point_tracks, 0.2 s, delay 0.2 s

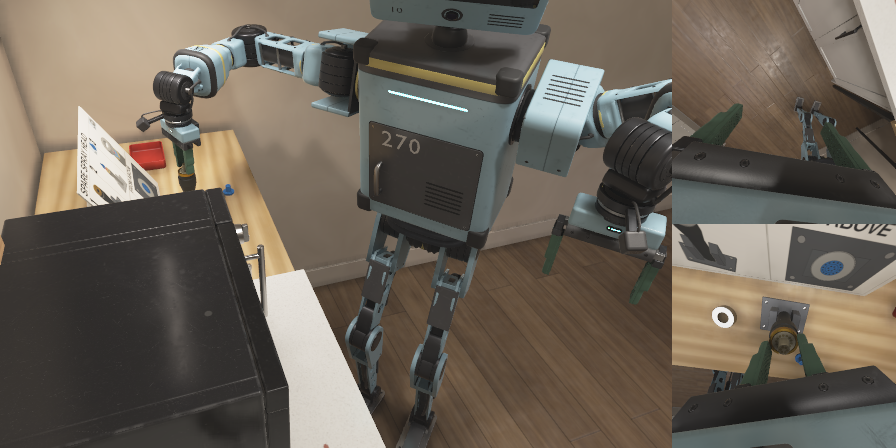R -386 -150 1352, -4 80 60, -67 -47 58, 37. L 371 80 768, -3 80 60, -87 -32 38, 110. Base. Camera 1710, 4 -80 -60
0: (178.0, 121.6, 1.281)
1: (190.0, 169.0, 1.336)
2: (178.8, 160.1, 1.369)
10: (619.1, 211.0, 0.696)
11: (544.5, 262.4, 0.793)
12: (638.6, 294.2, 0.744)
base: (0.000, 0.000, 0.000)

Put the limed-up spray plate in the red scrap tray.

0: (178.0, 121.7, 1.281)
1: (186.4, 166.2, 1.347)
2: (182.4, 163.0, 1.358)
10: (619.1, 211.0, 0.696)
11: (544.5, 262.4, 0.793)
12: (638.6, 294.3, 0.744)
